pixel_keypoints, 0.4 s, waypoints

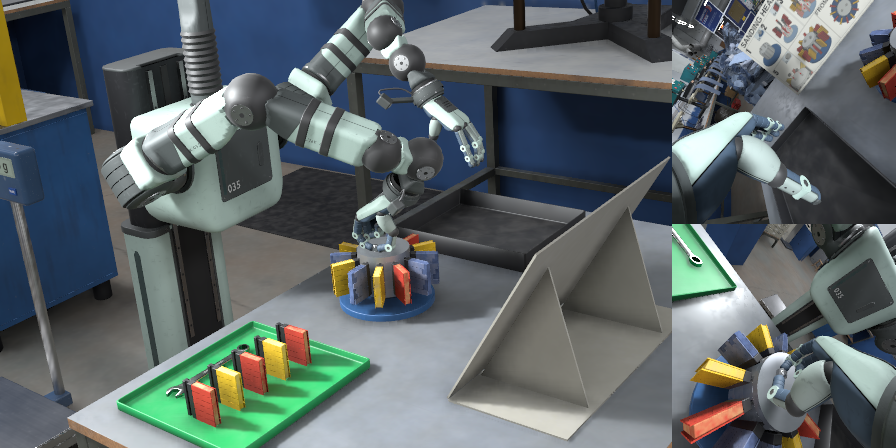R 71 48 1710, 10 92 37, -81 -14 57, 2, tips 15 29 90, 15 50 91, 6 38 53, -9 36 47. L 220 -126 1885, 10 92 38, -76 -17 62, 81, tips 13 10 103, 18 -89 104, 3 -89 105, -11 -90 102. Base. Camera 784, -9 -92 -37

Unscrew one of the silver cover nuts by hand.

R532443500544541503534541498t500504498i501495498m500500500r500500500 L610310500592396499636406500 B500500500
